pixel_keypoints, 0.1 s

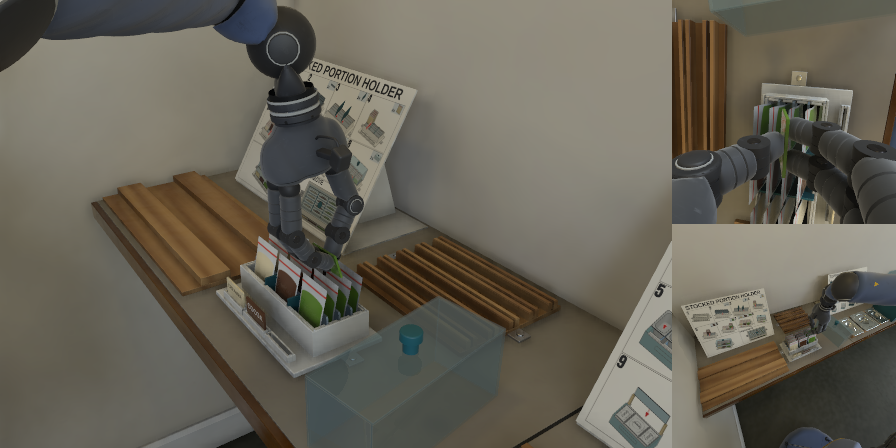R -14 32 822, 17 87 45, -82 39 -43, 0, tips 0 -10 176, 15 10 178, -15 10 178. Base. Camera 518, -1 -90 -44

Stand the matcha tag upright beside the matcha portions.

R426422476460546475447557475t500513493i500490495m500490496 B500500500
